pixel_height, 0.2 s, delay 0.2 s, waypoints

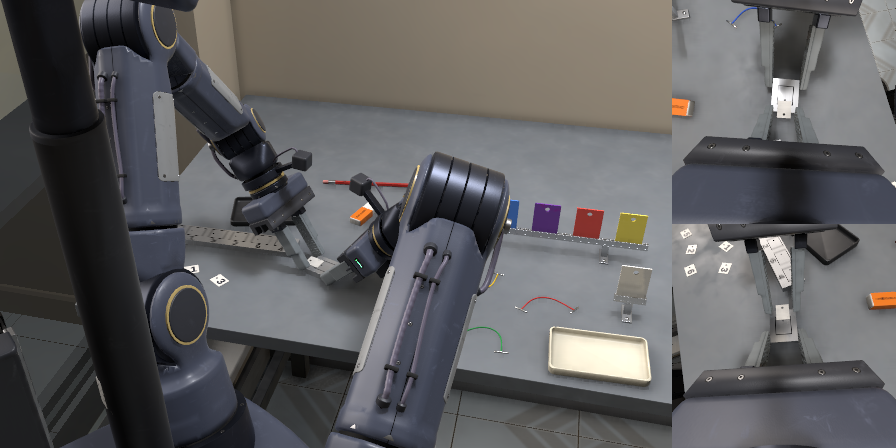R -19 773 1000, -58 72 38, 54 0 84, 39. L -66 769 1031, 46 84 -30, -55 0 -84, 30. Camera 789, -2 57 82, 100 3 0

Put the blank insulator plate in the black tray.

R337267016499500500497 L308254021500501500491
